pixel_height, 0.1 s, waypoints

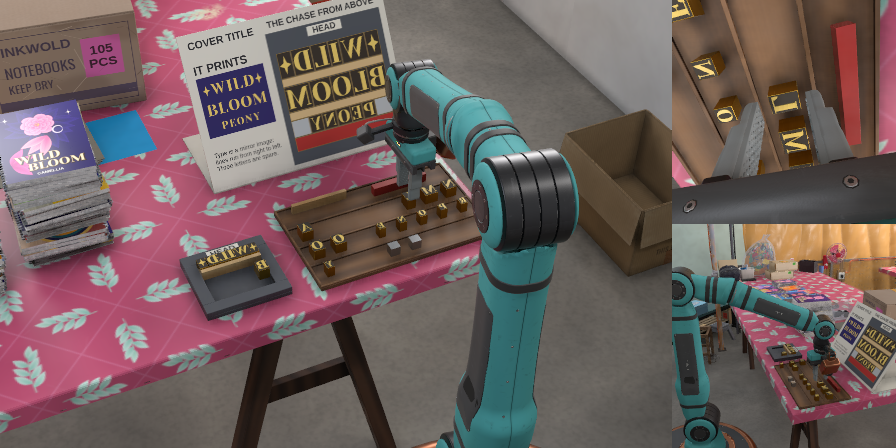R 125 1323 1593, 0 100 0, -41 0 91, 35. Camera 1378, 0 66 75, 100 1 0

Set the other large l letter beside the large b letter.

R406193036501499500500
